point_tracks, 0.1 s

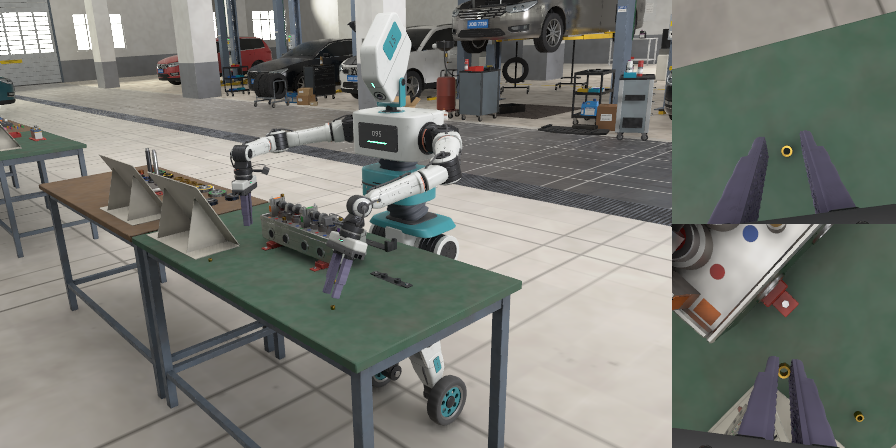R -329 -8 2228, 4 95 30, -24 30 -92, 12. L -12 195 1715, -30 95 6, -55 -22 80, 35. Base. Camera 763, -5 -95 -30
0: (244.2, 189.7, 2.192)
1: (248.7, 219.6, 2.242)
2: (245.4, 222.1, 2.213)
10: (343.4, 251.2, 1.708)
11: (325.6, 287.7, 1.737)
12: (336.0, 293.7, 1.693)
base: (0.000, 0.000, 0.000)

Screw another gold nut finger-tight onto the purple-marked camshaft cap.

0: (246.8, 177.2, 2.190)
1: (249.9, 207.7, 2.236)
2: (249.9, 209.2, 2.217)
10: (343.4, 251.1, 1.708)
11: (325.6, 287.6, 1.737)
12: (336.0, 293.6, 1.693)
